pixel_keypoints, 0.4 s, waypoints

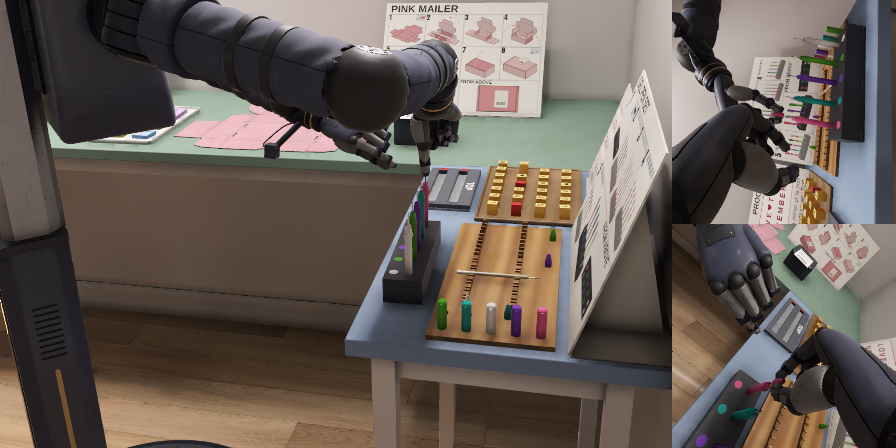R 148 -97 1382, 5 91 42, 14 -42 89, 0, tips 15 36 124, 16 56 126, 6 44 67, -10 40 59, -21 39 53. L 89 -107 1469, 79 56 23, -28 1 96, 9, tips 15 -30 124, 15 -63 125, 6 -44 74, -10 -40 66, -21 -39 60. Base. Camera 615, -5 -92 -39

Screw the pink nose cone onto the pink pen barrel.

R588310502t501510497i501491497m500500496r500501498l500501499 L495348500546409498551407502t500500500i500499500m500500500r500500499l501500499 B500500500
